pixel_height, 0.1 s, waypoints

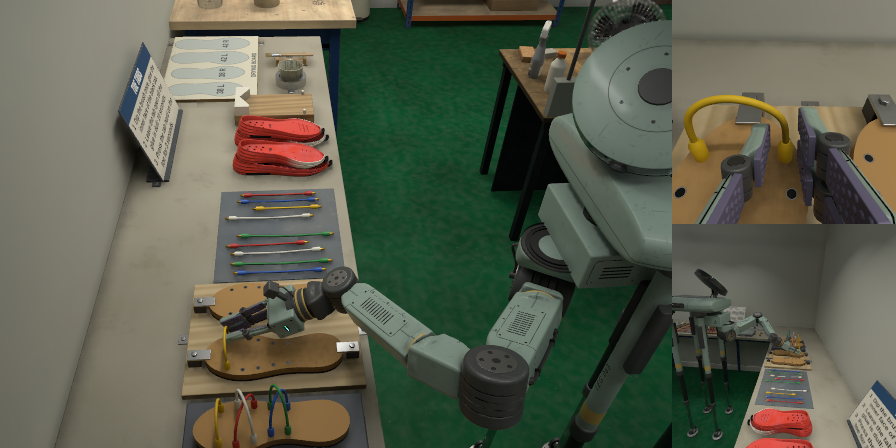R -181 961 757, -90 43 -8, -9 -1 100, 20. Base. Camera 1027, 2 66 75, 100 -3 0

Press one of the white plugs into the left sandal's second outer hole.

R241327076501500488500 B500500500
